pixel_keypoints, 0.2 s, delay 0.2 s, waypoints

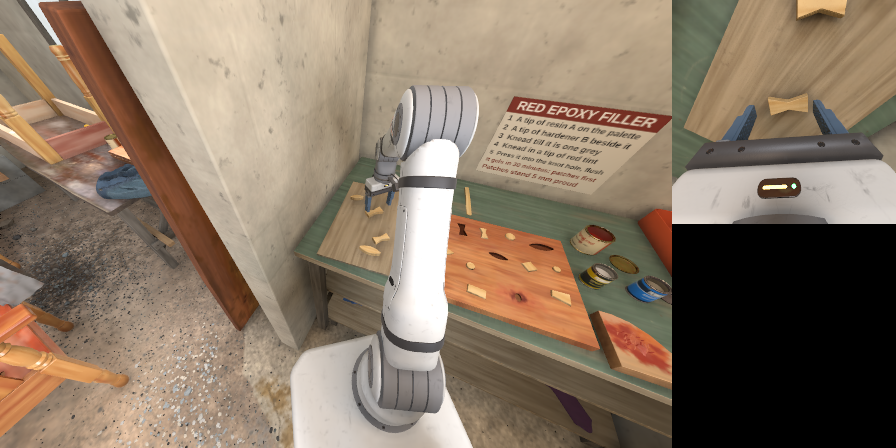R 160 -72 844, 0 69 72, -92 29 -28, 82. Base. Camera 627, 0 -68 -73

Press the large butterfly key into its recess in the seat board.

R543430511549465510526476510
